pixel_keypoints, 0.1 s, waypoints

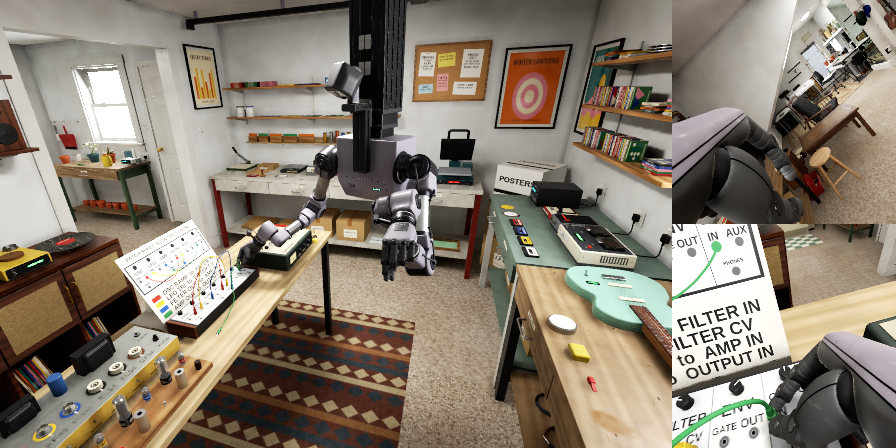R -458 200 1553, -31 92 -23, -66 -4 75, 0, tips 13 37 124, 21 54 126, 5 45 63, -12 43 56, -28 40 51. L 133 125 791, -7 99 -10, 33 11 94, 7, tips 15 -31 124, 22 -62 125, 5 -43 74, -11 -40 66, -27 -37 59. Base. Camera 1678, -3 -92 -38

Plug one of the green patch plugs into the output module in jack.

R414527506406561505404560505t505512496i499489496m500500500r500500500l500499501 L556502499554574496552575504t500500500i500500500m500499499r500500500l500500500 B500500500
